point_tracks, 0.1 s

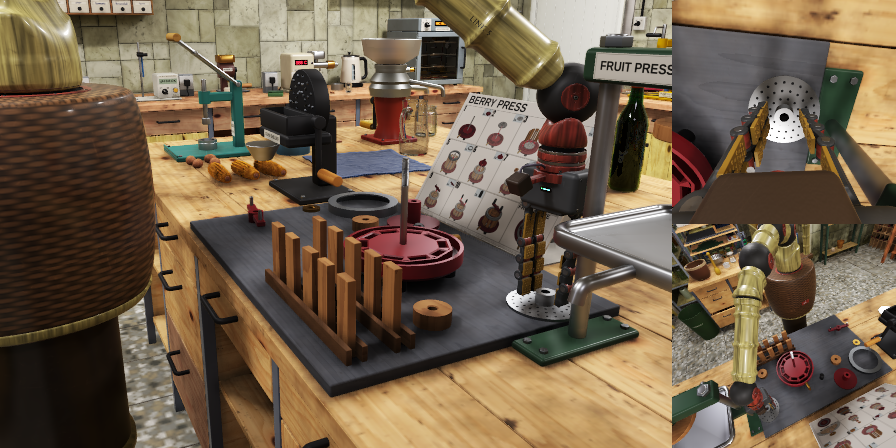R 310 91 895, 0 95 31, 56 26 -79, 44. Base. Camera 1234, 0 -95 -31
0: (554.1, 206.3, 0.858)
1: (527.3, 277.3, 0.920)
2: (563.4, 291.9, 0.870)
base: (0.000, 0.000, 0.000)

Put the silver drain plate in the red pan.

0: (553.5, 206.6, 0.857)
1: (538.0, 281.8, 0.905)
2: (551.5, 287.3, 0.886)
